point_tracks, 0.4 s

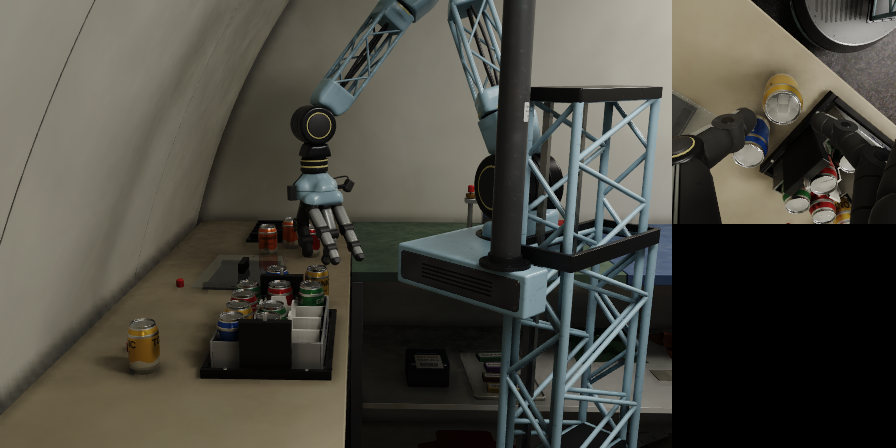R -43 60 1522, 2 98 20, 54 16 -83, 56, tips 0 -40 176, 30 122 159, 0 39 178, -30 125 157. Base. Camera 1362, 0 -98 -22
0: (314.1, 196.5, 1.498)
1: (307.1, 246.9, 1.553)
2: (324.6, 253.4, 1.491)
3: (0.000, -0.040, 0.176)
4: (0.030, 0.122, 0.159)
5: (0.000, 0.039, 0.178)
6: (-0.030, 0.125, 0.157)
base: (0.000, 0.000, 0.000)

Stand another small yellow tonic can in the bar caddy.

0: (313.8, 211.4, 1.505)
1: (308.2, 261.6, 1.556)
2: (322.8, 267.5, 1.503)
3: (0.000, -0.034, 0.176)
4: (0.030, 0.124, 0.157)
5: (0.000, 0.031, 0.178)
6: (-0.030, 0.124, 0.157)
